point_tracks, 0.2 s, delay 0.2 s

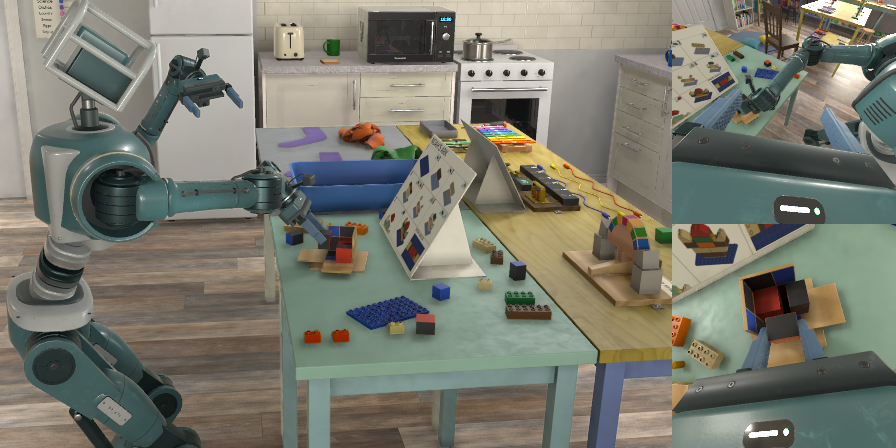R -36 29 2152, 67 72 17, -11 33 -94, 38. L -300 -297 2155, 53 59 -60, -84 26 -48, 110. Base. Camera 797, 1 -95 -32
0: (289.0, 200.2, 2.131)
1: (322.3, 230.7, 2.179)
2: (319.4, 238.5, 2.124)
10: (196.9, 83.4, 2.227)
11: (194.0, 111.5, 2.123)
12: (240.0, 101.8, 2.186)
base: (0.000, 0.000, 0.000)

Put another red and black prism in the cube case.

0: (295.9, 209.1, 2.137)
1: (328.8, 239.6, 2.183)
2: (326.4, 246.8, 2.134)
10: (196.9, 83.3, 2.227)
11: (194.0, 111.5, 2.123)
12: (240.0, 101.7, 2.186)
